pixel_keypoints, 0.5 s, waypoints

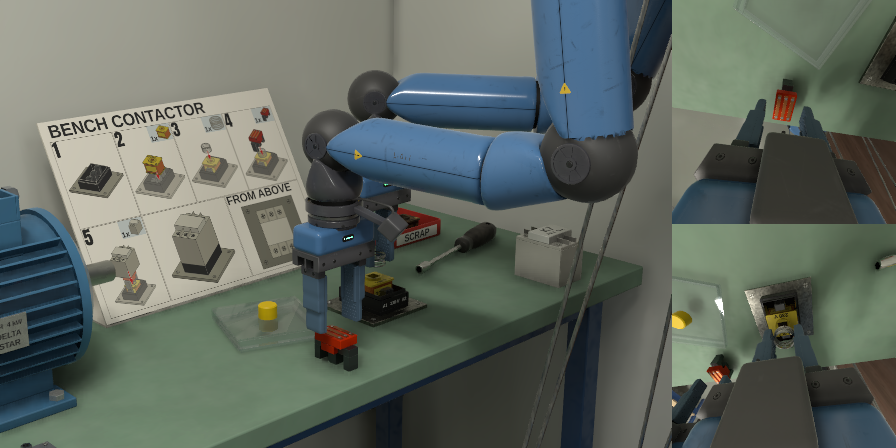R 56 43 1511, 1 96 29, 73 -20 65, 29. L -2 115 1335, 0 96 29, 73 -20 65, 50. Base. Camera 559, -1 -96 -29

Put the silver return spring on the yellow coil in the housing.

R536431503525558504547548502 L498498500517624500477645500 B499500500
